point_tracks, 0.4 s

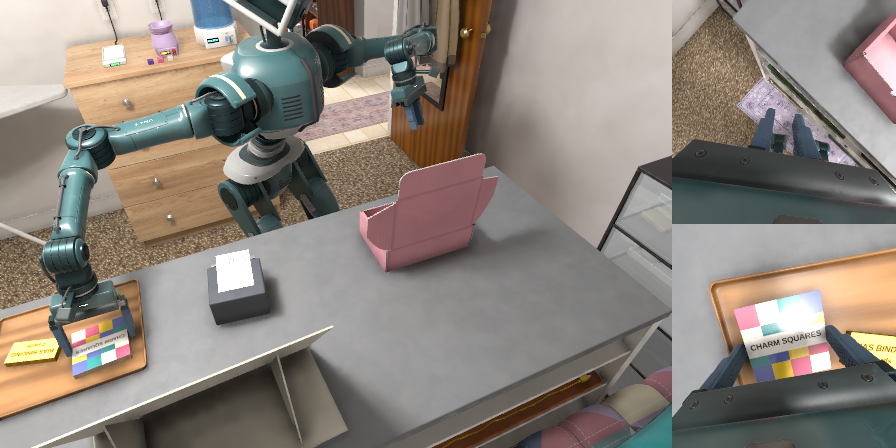R -493 241 923, 6 88 47, -90 25 -35, 110. L 237 -295 1290, 33 83 44, -60 55 -58, 26. Base. Camera 805, -3 -75 -66
0: (80.5, 292.1, 0.866)
1: (132.5, 328.0, 0.946)
2: (64.6, 349.2, 0.900)
10: (405.6, 82.1, 1.237)
11: (412.4, 125.4, 1.277)
12: (420.1, 119.0, 1.303)
base: (0.000, 0.000, 0.000)

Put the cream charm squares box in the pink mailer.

0: (79.0, 291.7, 0.863)
1: (130.3, 328.2, 0.944)
2: (61.7, 348.8, 0.896)
10: (405.6, 82.1, 1.237)
11: (412.4, 125.5, 1.276)
12: (420.1, 119.0, 1.303)
